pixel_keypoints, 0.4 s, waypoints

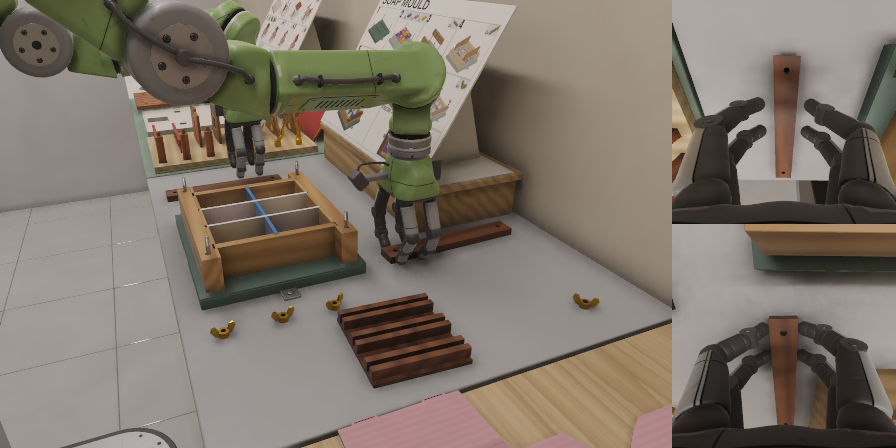R 104 34 795, 1 89 45, -41 -41 82, 30, tips 18 -23 146, 18 23 146, -18 23 146, -18 -24 146. L -177 -117 1029, 1 89 45, 37 42 -83, 43, tips 19 29 146, 18 -29 147, -18 -29 147, -18 29 147. Base. Camera 407, -1 -89 -45

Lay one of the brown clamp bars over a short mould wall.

R571418497572535507562522488t500528488i500460480m500460480r500540480 L404320500414417502407404498t500500500i500500500m500500500r500500500 B500500500
